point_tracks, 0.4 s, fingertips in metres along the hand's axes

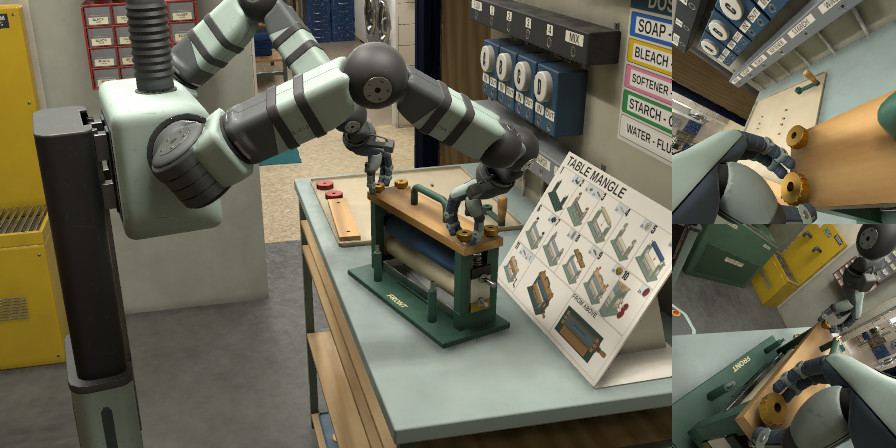R 225 17 1388, 3 92 39, -54 -31 78, 36, tips 13 15 104, 20 64 105, 5 64 105, -8 33 55. L 87 -80 1637, 4 91 41, -47 38 -80, 36, tips 12 -15 104, 20 -64 105, 6 -64 106, -8 -34 55. Base. Camera 1605, -3 -93 -38
0: (466.7, 167.2, 1.341)
1: (475.6, 237.9, 1.366)
2: (454.1, 227.4, 1.410)
3 thumb: (0.013, 0.015, 0.104)
4 index: (0.020, 0.064, 0.105)
5 middle: (0.005, 0.064, 0.105)
6 ring: (-0.008, 0.033, 0.055)
10: (376.1, 127.9, 1.587)
11: (371.3, 188.8, 1.614)
12: (383.1, 179.5, 1.659)
13 thumb: (0.012, -0.015, 0.104)
14 index: (0.020, -0.064, 0.105)
15 middle: (0.006, -0.064, 0.106)
16 ring: (-0.008, -0.034, 0.055)
base: (0.000, 0.000, 0.000)

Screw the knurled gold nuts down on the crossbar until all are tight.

0: (466.4, 167.4, 1.341)
1: (476.0, 237.7, 1.368)
2: (452.5, 227.9, 1.409)
4 index: (0.020, 0.064, 0.106)
5 middle: (0.005, 0.064, 0.106)
6 ring: (-0.008, 0.034, 0.054)
10: (375.9, 128.3, 1.587)
11: (372.0, 189.4, 1.612)
12: (381.3, 179.7, 1.660)
13 thumb: (0.013, -0.015, 0.105)
14 index: (0.020, -0.063, 0.105)
